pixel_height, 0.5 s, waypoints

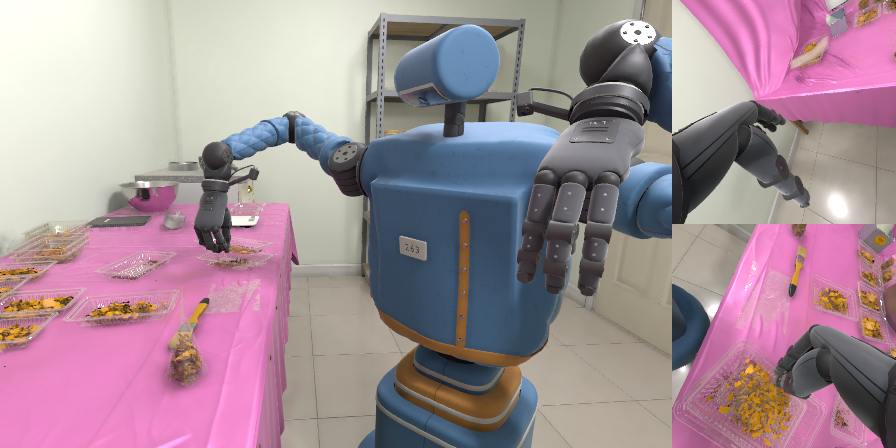R -274 271 940, 10 92 39, -24 40 -89, 0, tips 17 38 123, 24 51 124, 6 50 123, -13 48 121. L 216 111 367, 1 100 0, 64 0 77, 96, tips 17 13 122, 29 -106 123, 6 -107 125, -18 -107 121. Camera 335, 0 22 98, 100 -1 0

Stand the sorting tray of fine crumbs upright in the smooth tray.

R224253044501500499500t505531485i498481491m500494497r501495498
